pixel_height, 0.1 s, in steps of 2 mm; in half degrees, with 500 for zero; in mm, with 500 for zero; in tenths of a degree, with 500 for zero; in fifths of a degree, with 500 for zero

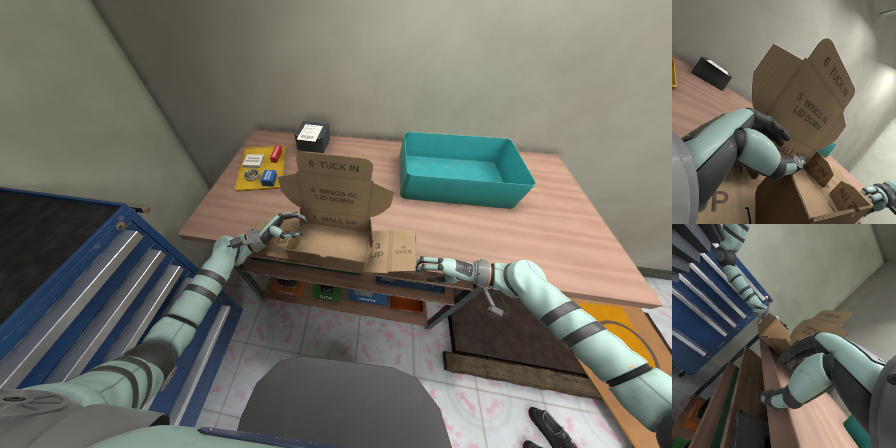R 229 561 260, -56 80 21, -75 -60 28, 44, tips 13 11 105, 18 67 105, 3 67 105. L -105 499 372, 98 1 -20, -19 16 -97, 30, tips 19 -22 104, 17 -64 105, 4 -66 105. Base. Head 6 46. Camera 1370, -1 79 61, 100 1 0

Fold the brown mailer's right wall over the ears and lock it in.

R420268415500497498501t500500500m500500500 L300228433500500500511t494509501i500498500m499499500 B500500500
